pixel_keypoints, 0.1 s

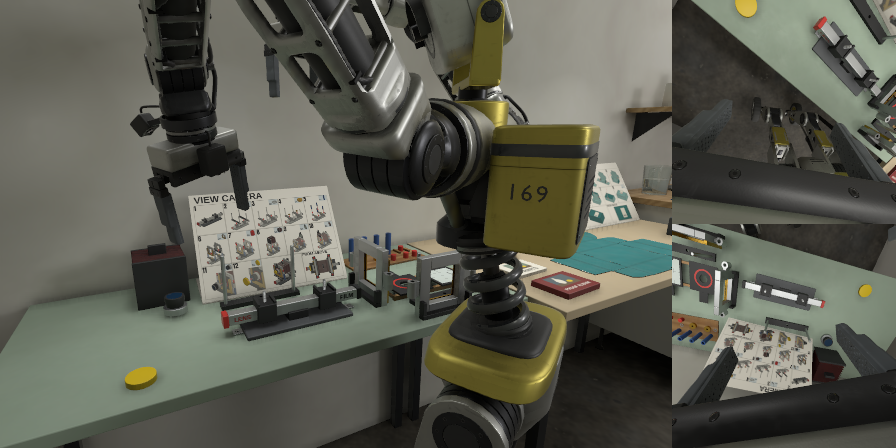R -82 -268 792, 1 97 24, -60 20 -78, 110. L -185 -10 574, 4 87 49, 59 -41 69, 110. Base. Camera 450, -1 -97 -24

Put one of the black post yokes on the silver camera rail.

R469243549487333512457329556 L357370500 B500500500
